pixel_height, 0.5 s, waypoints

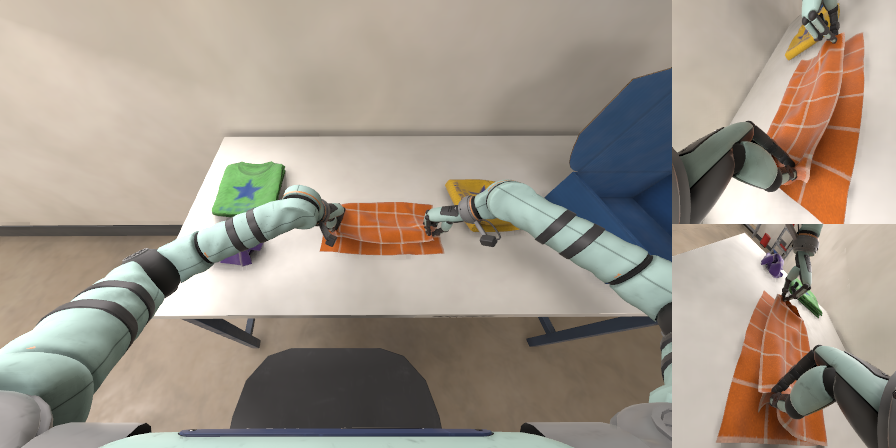R 258 523 339, 0 100 0, -88 0 47, 0, tips 11 30 104, 15 39 104, 5 38 53. L -4 523 354, 0 100 0, -59 0 -81, 0, tips 11 -33 103, 14 -43 104, 5 -38 53. Base. Head 0 48. Camera 565, 0 82 58, 100 0 0

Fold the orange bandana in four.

R429238031500500500500t504519492i504482490m500500500 L334234031t507468481i507529480m500500500 B500500500
